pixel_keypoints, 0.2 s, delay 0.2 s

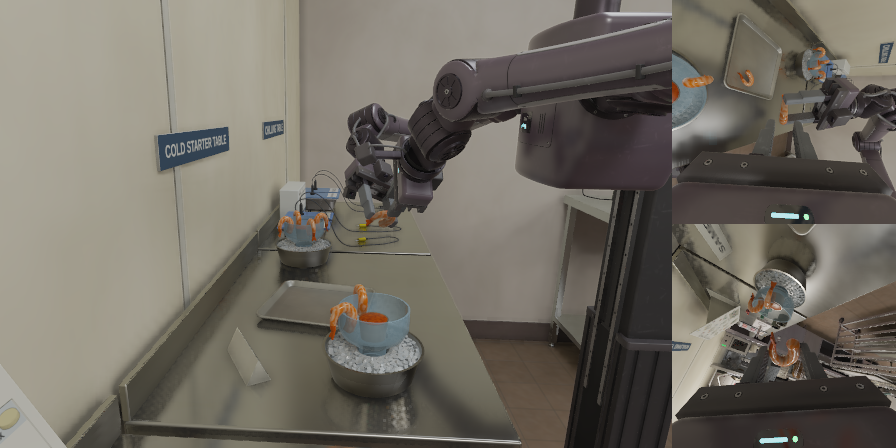R 86 -15 843, 10 74 -66, 83 30 47, 45. L 102 -38 776, -17 42 89, 3 -90 43, 26. Base. Camera 435, 2 -97 -25

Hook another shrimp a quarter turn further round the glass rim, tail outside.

R534424500531480501556493498 L572426528552458525553493527 B500500500
